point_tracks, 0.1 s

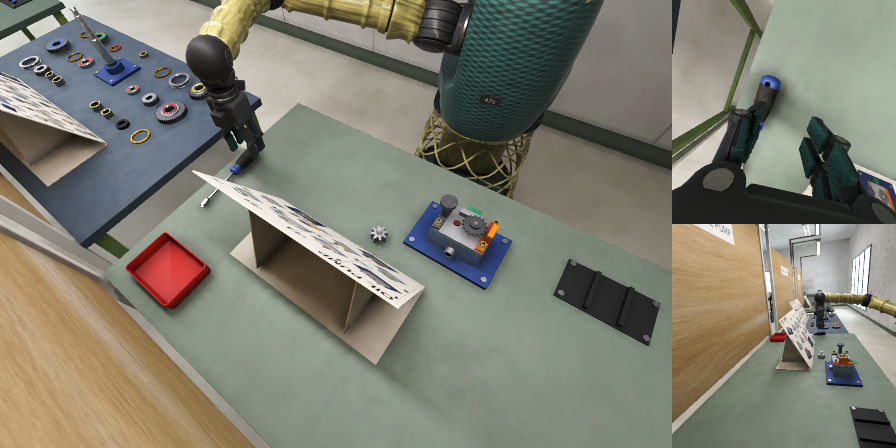R -235 -208 832, 8 53 85, 88 36 -31, 56. Base. Camera 674, -8 -52 -85
0: (228.7, 104.8, 0.731)
1: (233.9, 139.4, 0.844)
2: (257.0, 147.5, 0.821)
base: (0.000, 0.000, 0.000)

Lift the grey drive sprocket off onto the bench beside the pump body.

0: (241.5, 101.0, 0.697)
1: (248.4, 139.7, 0.805)
2: (266.2, 143.9, 0.791)
